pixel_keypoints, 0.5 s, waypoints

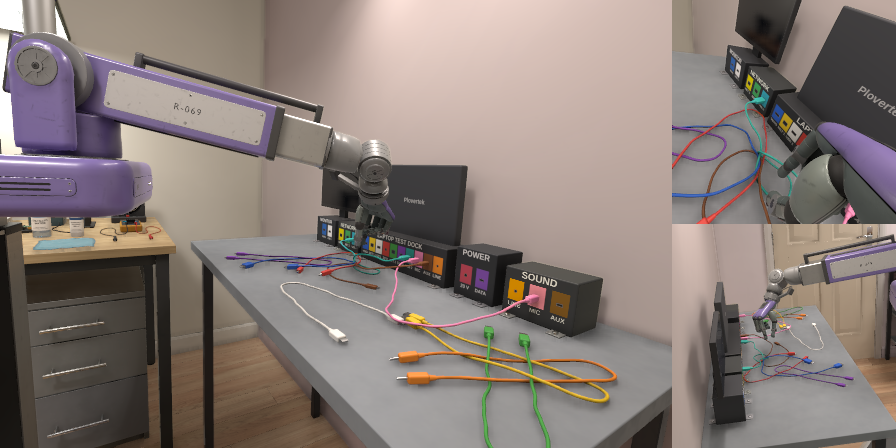R 62 42 872, -28 93 26, 48 -10 87, 5, tips 15 31 122, 16 64 123, 6 37 86, -9 31 78, -18 32 70. Base. Camera 248, 5 -99 -14

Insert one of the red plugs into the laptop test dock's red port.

R526457529516530501514527513t500500500i500499500m500500500r500500500l500500500 B500500500
